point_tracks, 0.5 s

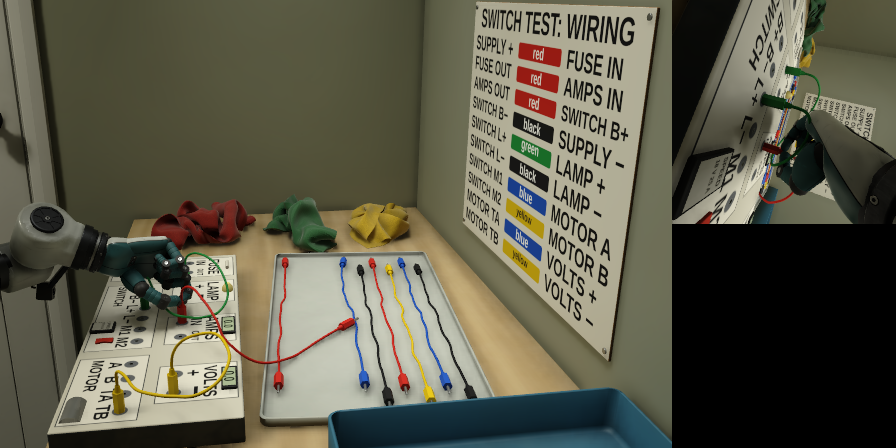R -223 117 1034, 76 62 -19, 44 -28 85, 0, tips 15 38 107, 19 54 109, 6 45 63, -10 43 56, -22 42 51. Base. Camera 503, 0 -95 -31
0: (127.0, 251.3, 1.057)
1: (179.9, 305.0, 1.025)
2: (188.4, 299.9, 1.042)
3: (0.015, 0.038, 0.107)
4: (0.019, 0.054, 0.109)
5: (0.006, 0.045, 0.063)
6: (-0.010, 0.043, 0.056)
7: (-0.022, 0.042, 0.051)
base: (0.000, 0.000, 0.000)

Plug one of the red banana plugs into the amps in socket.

0: (127.7, 255.2, 1.057)
1: (180.3, 309.1, 1.025)
2: (188.8, 304.0, 1.042)
3: (0.019, 0.052, 0.097)
4: (0.022, 0.039, 0.098)
5: (0.006, 0.045, 0.064)
6: (-0.010, 0.043, 0.057)
